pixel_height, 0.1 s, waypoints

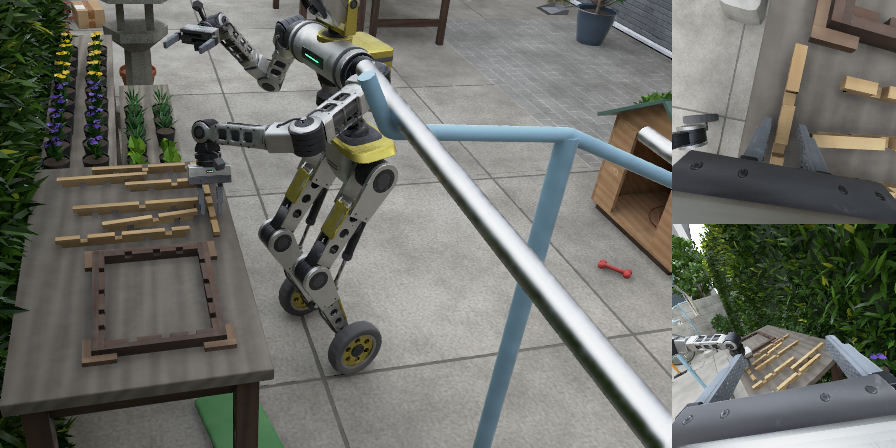R -399 746 2096, -34 7 -94, -94 6 35, 110. L -256 1024 1631, 9 94 -34, -97 0 -26, 34. Base. Camera 1047, 4 54 84, 100 -8 0

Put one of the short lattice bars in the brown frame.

L210208024500500500466
